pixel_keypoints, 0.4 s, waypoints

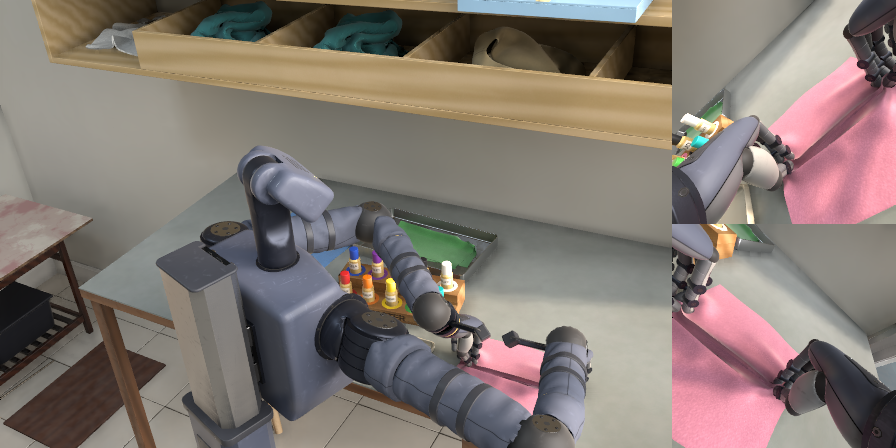R 449 323 1538, 8 84 54, 39 -52 76, 0, tips 15 35 123, 21 46 124, 3 45 124, -13 47 121, -28 49 109. L 288 289 1626, 14 85 51, -63 47 -62, 0, tips 14 -37 122, 21 -49 125, 4 -50 122, -13 -47 121, -27 -49 109. Base. Camera 1128, -10 -85 -52

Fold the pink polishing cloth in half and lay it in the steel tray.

R726672500720744500722734500t504534484i498480489m503491495r500501501l500500500 L630634502631704502635696502t505469485i497523488m500503499r500500500l500500500 B500500500
